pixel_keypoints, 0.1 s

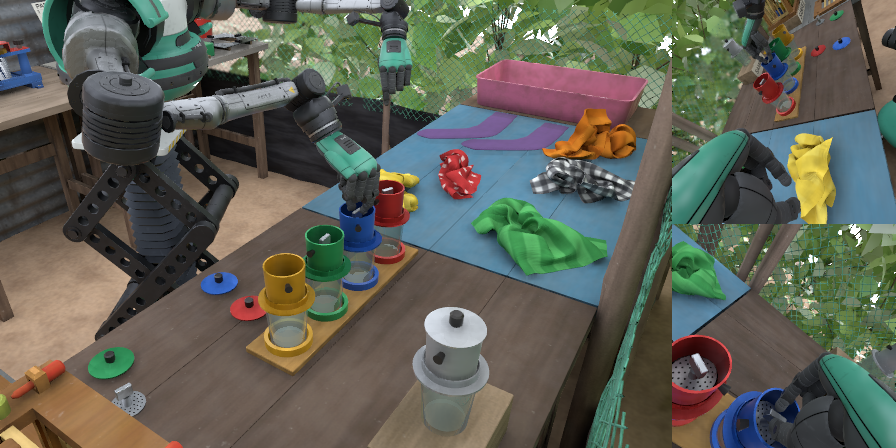R 38 -33 1005, 0 86 50, 83 28 -49, 1, tips 15 36 124, 17 59 125, 7 45 62, -10 43 56, -22 41 51. L 123 -307 1371, 1 86 50, 6 -50 86, 5, tips 15 -32 124, 15 -61 125, 6 -44 74, -10 -40 66, -21 -39 60. Base. Camera 649, -1 -86 -51

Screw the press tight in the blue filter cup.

R522369494512464491527466498t500498500i500500500m500500502r500499502l501499502 L551236500549308502549314497t500500500i500499500m500500500r500500500l500500500 B500500500
